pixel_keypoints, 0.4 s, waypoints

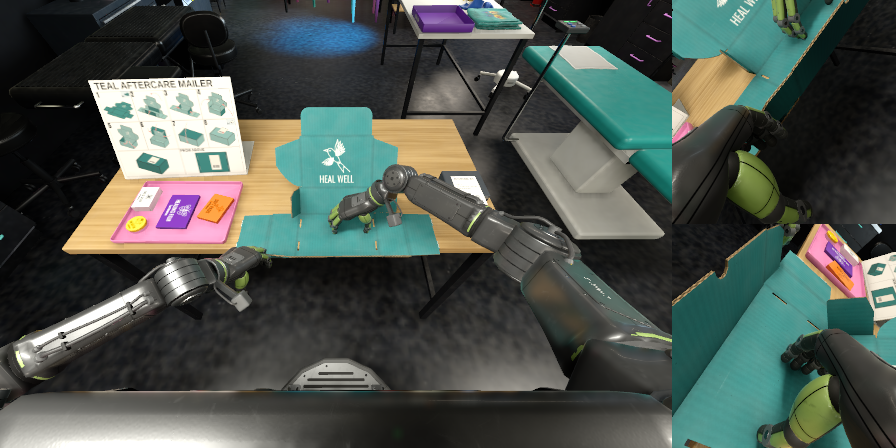R 43 16 744, -1 58 82, -100 -3 1, 75, tips 14 2 124, 21 92 125, 4 91 125, -13 93 122, -28 95 107. L -202 137 641, 1 57 82, -42 75 -52, 75, tips 16 -1 124, 21 -91 126, 3 -92 125, -13 -93 122, -28 -94 107. Base. Head 0 54. Camera 1430, 0 -58 -81

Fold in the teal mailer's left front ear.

R516471508528510506500509506t501504500i499500500m500502501r500501500l500499501 L416513548418575538438527542i499499500m501499500r500500500l500500501 E500500
